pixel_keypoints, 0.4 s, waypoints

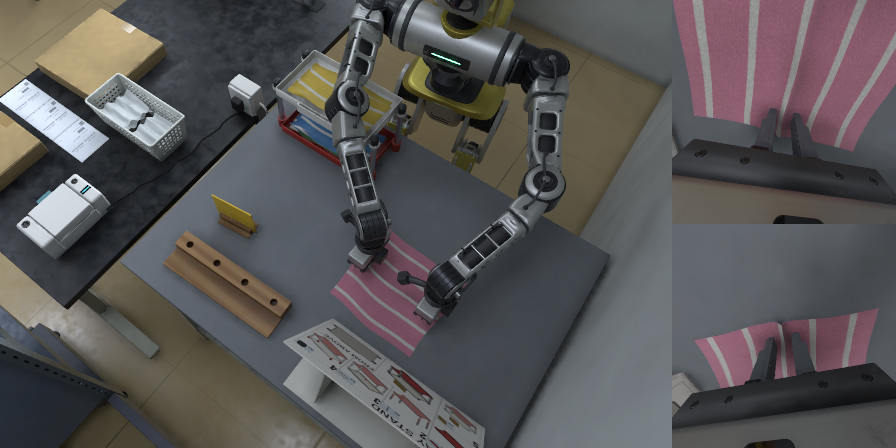R 80 99 1319, 1 45 89, 62 -70 35, 22. L 228 211 1261, 0 45 89, 62 -70 35, 21. Base. Camera 1236, -1 -45 -89

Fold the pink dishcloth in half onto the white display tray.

R532528503527563505533551501 L600606502595624500589636504 B500500500
